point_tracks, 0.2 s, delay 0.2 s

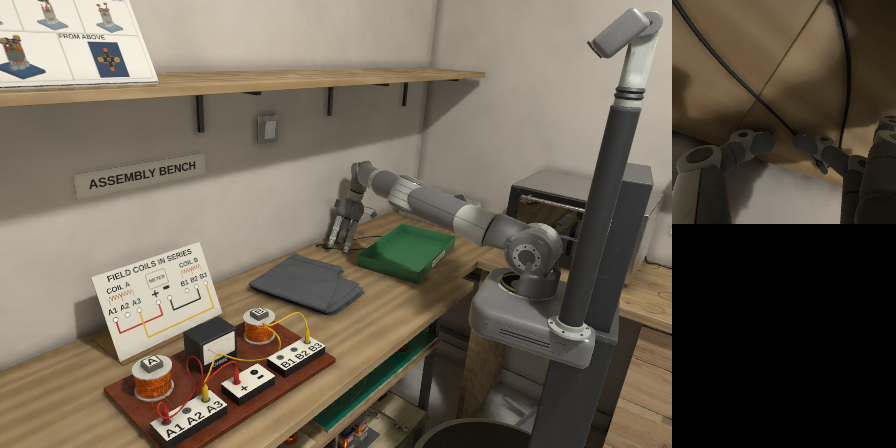R 18 62 1894, -30 91 30, -11 28 -96, 20, tips 0 -23 158, 30 122 159, 0 21 160, -30 125 157. Base. Camera 743, 5 -93 -36
0: (349.1, 210.8, 1.859)
1: (340.2, 237.3, 1.914)
2: (339.2, 240.5, 1.875)
3: (0.000, -0.023, 0.158)
4: (0.030, 0.122, 0.159)
5: (0.000, 0.021, 0.160)
6: (-0.030, 0.125, 0.157)
base: (0.000, 0.000, 0.000)

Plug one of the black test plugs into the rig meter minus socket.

0: (348.2, 206.6, 1.826)
1: (338.9, 233.6, 1.881)
2: (337.9, 236.8, 1.842)
4: (0.030, 0.126, 0.156)
5: (0.000, 0.021, 0.161)
6: (-0.030, 0.126, 0.157)
